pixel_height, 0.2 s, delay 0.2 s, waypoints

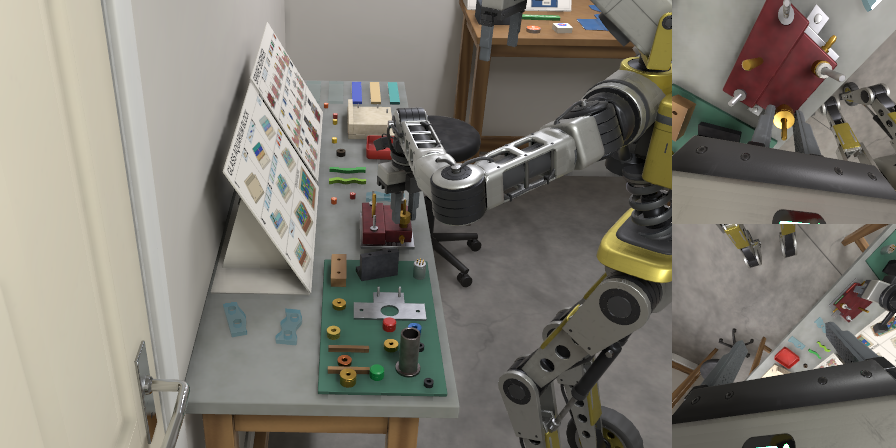R 349 526 1572, 0 100 0, -62 0 -78, 110. L 151 824 1379, 0 100 0, 92 0 38, 26. Camera 889, 1 52 85, 100 -1 0

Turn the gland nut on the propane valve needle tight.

R498046363 L403214065500500500511
